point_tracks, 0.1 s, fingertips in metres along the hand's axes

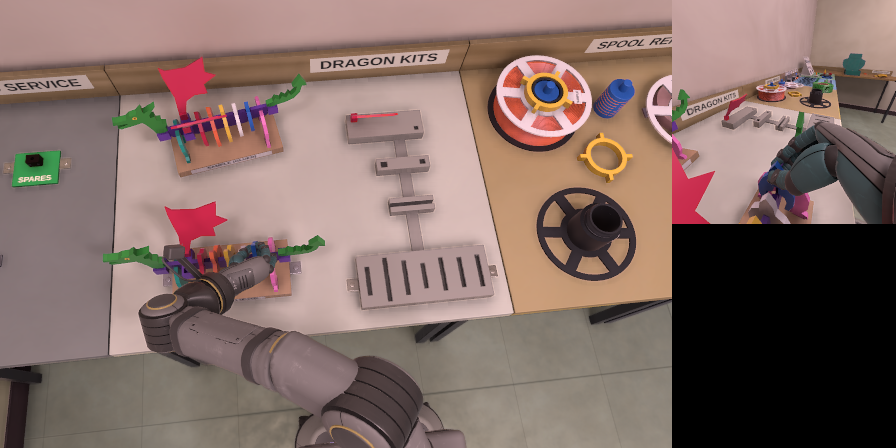R -137 43 877, -7 -36 93, 99 -10 4, 2, tips 13 31 104, 18 46 105, 4 46 106. Base. Camera 981, 3 -35 -93
0: (247.6, 281.7, 0.766)
1: (247.0, 249.0, 0.877)
2: (260.0, 247.6, 0.877)
3 thumb: (0.013, 0.031, 0.104)
4 index: (0.018, 0.046, 0.105)
5 middle: (0.004, 0.046, 0.106)
base: (0.000, 0.000, 0.000)

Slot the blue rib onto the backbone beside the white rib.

0: (248.3, 283.6, 0.774)
1: (248.3, 251.0, 0.885)
2: (260.0, 249.7, 0.886)
3 thumb: (0.015, 0.047, 0.098)
4 index: (0.017, 0.036, 0.101)
5 middle: (0.004, 0.039, 0.102)
